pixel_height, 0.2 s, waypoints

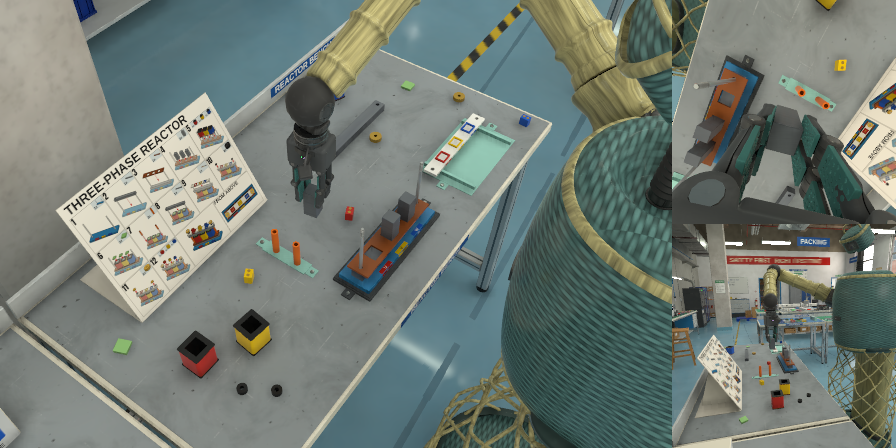R -43 1024 933, 0 100 0, -91 0 42, 30. Base. Camera 1253, 0 77 64, 100 0 0

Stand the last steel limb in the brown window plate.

R337185242500505500485 B500500500
